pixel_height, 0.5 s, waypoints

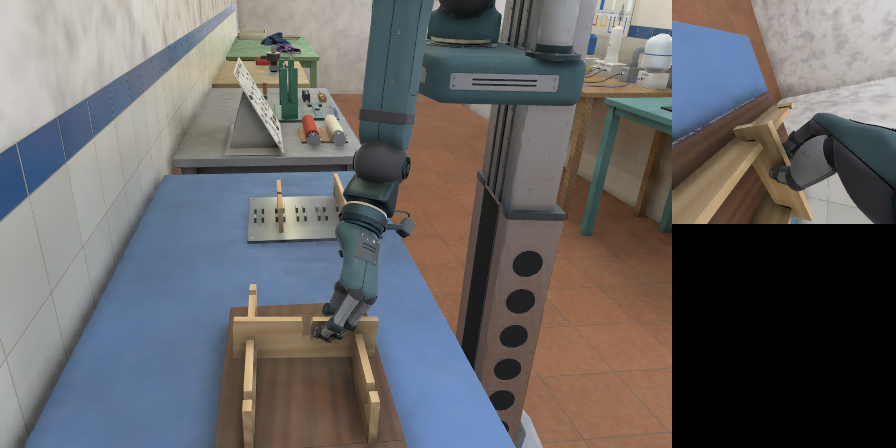R -3 412 583, -50 86 -7, 17 2 -99, 5, tips 15 36 124, 21 55 125, 4 55 126. Base. Camera 507, 1 41 91, 100 -2 0

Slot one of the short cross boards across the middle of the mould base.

R326332085499500501495t501517494i499489496m500494497 B500500500
